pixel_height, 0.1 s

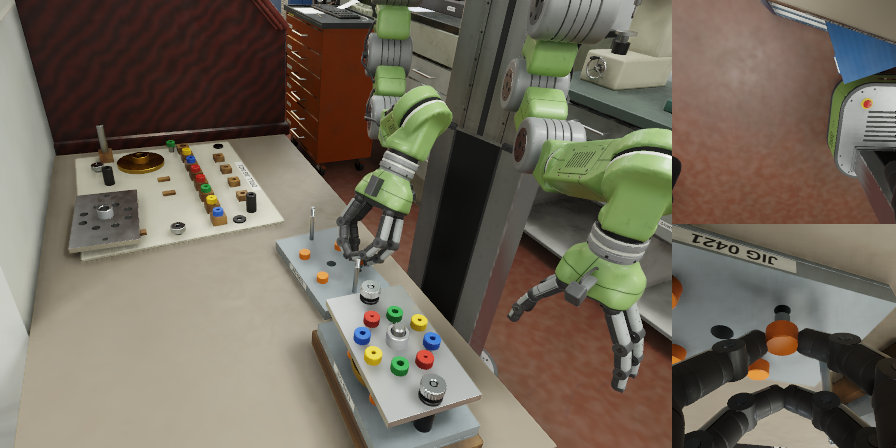R 67 459 634, -35 86 -36, 73 2 -68, 14, tips 18 -15 146, 18 14 146, -18 5 143, -18 -6 143. L 351 447 449, 0 100 0, -64 0 77, 126, tips 18 74 147, 18 -74 147, -18 -74 147, -18 74 147. Base. Camera 520, 4 53 84, 100 -7 0

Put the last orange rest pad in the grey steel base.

R355257055500500501486t500517493i500476489m500486492r500514492 L569338072500500500500 B500500500
